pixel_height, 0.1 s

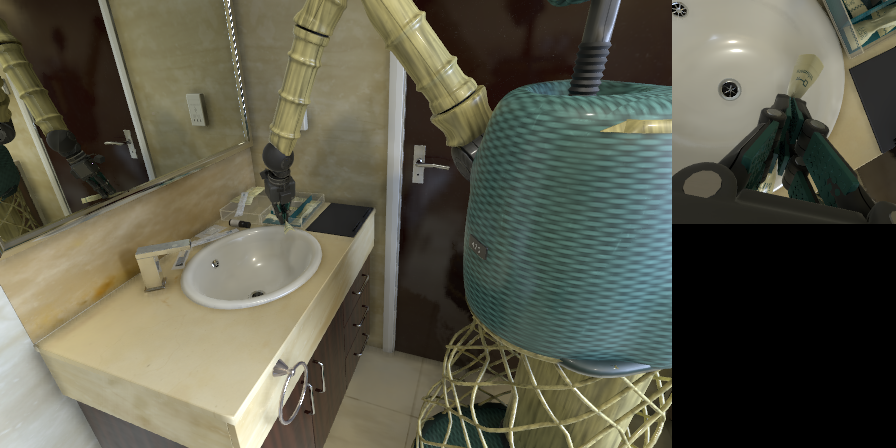R -195 487 1050, -11 94 33, 88 -6 46, 1. Base. Camera 634, -2 45 89, 100 4 0

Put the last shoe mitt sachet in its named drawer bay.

R286206147504517501499 B500500500
